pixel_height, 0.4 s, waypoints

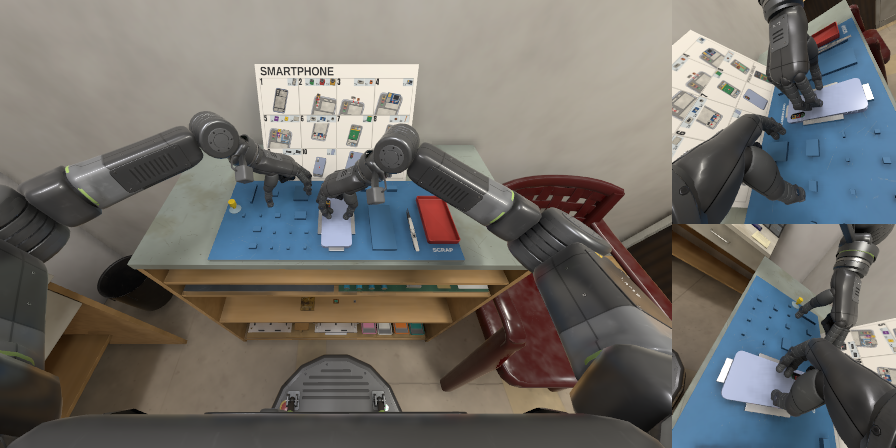R 5 447 374, 0 100 0, -97 1 26, 26, tips 15 26 124, 24 67 125, 6 68 125, -10 40 66, -22 39 60. L -120 435 423, 1 100 -1, -88 0 -48, 86, tips 15 3 124, 23 -98 125, 6 -97 125, -10 -40 65, -22 -38 59. Base. Head 0 50. Camera 494, 0 79 61, 100 0 0

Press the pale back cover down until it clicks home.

R335213046500500500501t500500500m500500500r501500500l500500500 L286195058500498501501t500500500m500500500r500500500l500500500 B500500500 E499499
